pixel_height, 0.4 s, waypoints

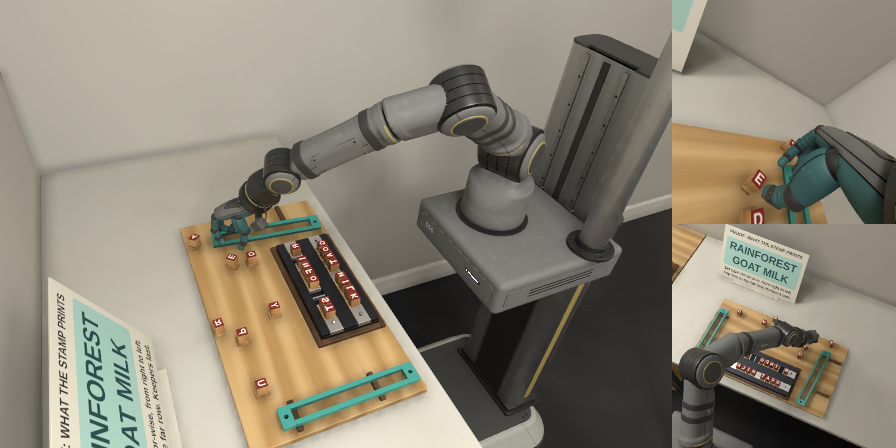R -174 681 762, -1 100 0, -94 -1 33, 16, tips 13 19 104, 13 59 105, 5 36 62. Base. Camera 754, 3 63 77, 100 -5 0

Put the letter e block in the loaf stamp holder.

R231255040500500500499t500500501i500499500m500500500 B500500500
